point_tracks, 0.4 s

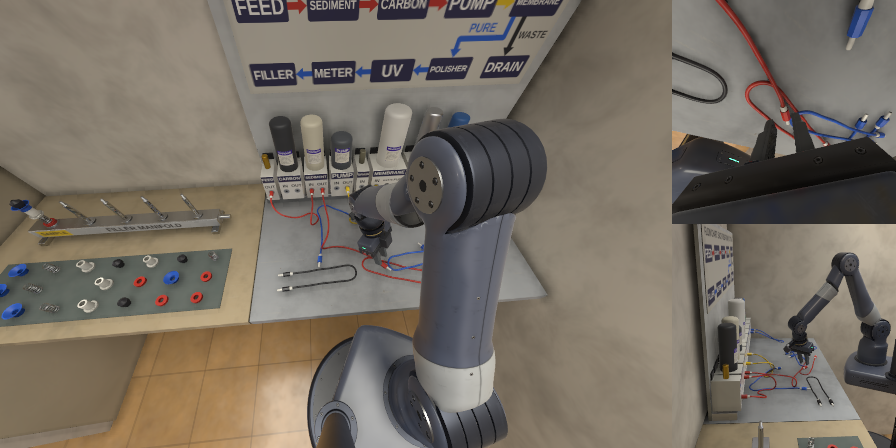R 140 104 701, 30 71 64, 57 -67 48, 24. Base. Head 23 54. Camera 678, 0 -58 -81
0: (372.5, 229.6, 0.625)
1: (376.4, 261.5, 0.691)
2: (383.1, 251.0, 0.712)
base: (0.000, 0.000, 0.000)
head: (0.403, 0.948)

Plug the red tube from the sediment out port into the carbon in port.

0: (376.8, 233.3, 0.633)
1: (378.6, 263.7, 0.702)
2: (385.2, 254.9, 0.720)
head: (0.400, 0.946)
